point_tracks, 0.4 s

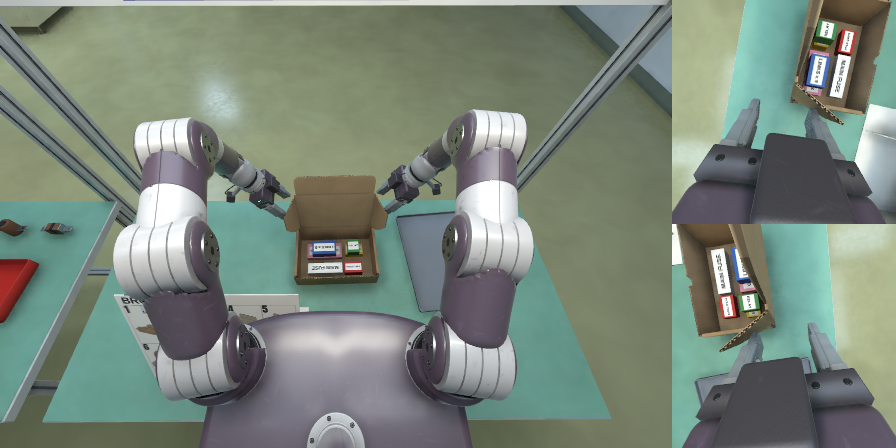R 150 -71 857, -48 45 75, -6 -88 48, 66. L -159 -59 846, 48 41 78, 5 87 -49, 66. Base. Head 0 58. Camera 880, 0 -53 -85
0: (409.3, 178.5, 0.766)
1: (384.9, 212.0, 0.836)
2: (381.0, 189.1, 0.877)
10: (256.2, 183.7, 0.753)
11: (282.8, 215.9, 0.825)
12: (284.0, 192.6, 0.867)
base: (0.000, 0.000, 0.000)
head: (0.001, 1.013)

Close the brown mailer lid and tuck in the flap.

0: (403.3, 183.0, 0.769)
1: (375.9, 214.0, 0.835)
2: (372.7, 192.4, 0.872)
10: (263.1, 187.3, 0.757)
11: (292.4, 216.6, 0.825)
12: (293.1, 195.6, 0.863)
head: (0.001, 1.011)
